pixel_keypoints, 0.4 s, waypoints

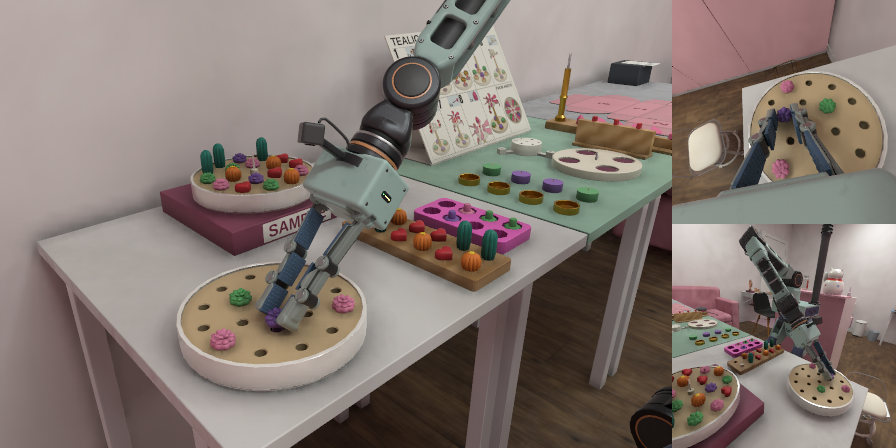R -56 86 582, -51 84 -15, -68 -29 68, 25. Camera 377, -2 -91 -41

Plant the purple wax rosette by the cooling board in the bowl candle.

R504484503459632507437611500
